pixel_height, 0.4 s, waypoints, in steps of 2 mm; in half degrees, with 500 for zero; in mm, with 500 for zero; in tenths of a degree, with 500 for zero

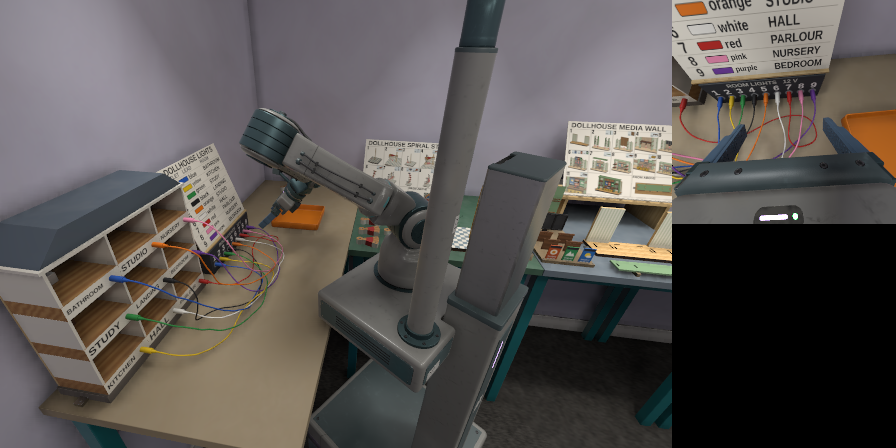R -219 498 943, -69 72 11, 15 0 99, 110. Base. Camera 1426, 1 49 87, 100 -2 0

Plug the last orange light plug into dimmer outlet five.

R281193487500496500500 B500500500
